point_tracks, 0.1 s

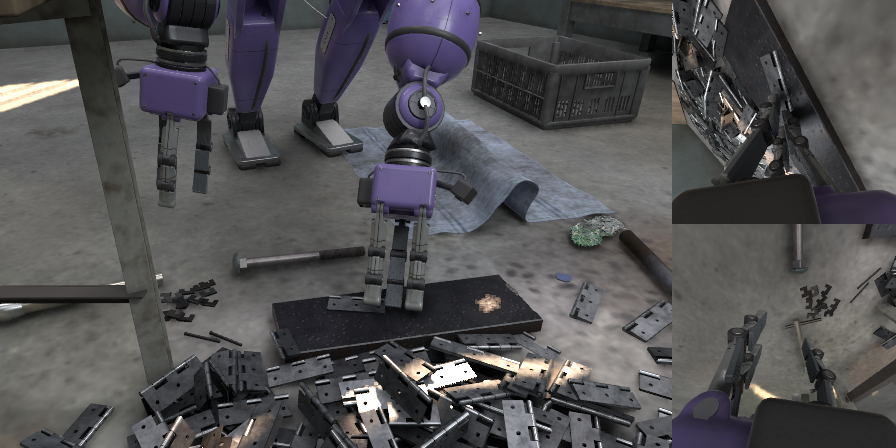R -228 -56 765, -16 91 39, -2 39 -92, 60. L 76 92 705, -12 99 -12, 15 14 98, 2. Camera 452, 0 -88 -47
0: (178.6, 99.8, 0.718)
1: (182.5, 175.1, 0.801)
2: (165.6, 193.6, 0.728)
10: (402.4, 203.4, 0.720)
11: (393.3, 293.3, 0.716)
12: (392.6, 293.1, 0.694)

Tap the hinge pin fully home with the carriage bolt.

0: (168.5, 98.7, 0.714)
1: (174.1, 174.2, 0.799)
2: (154.2, 192.6, 0.725)
10: (403.2, 203.8, 0.719)
11: (394.3, 293.8, 0.717)
12: (393.4, 293.6, 0.692)
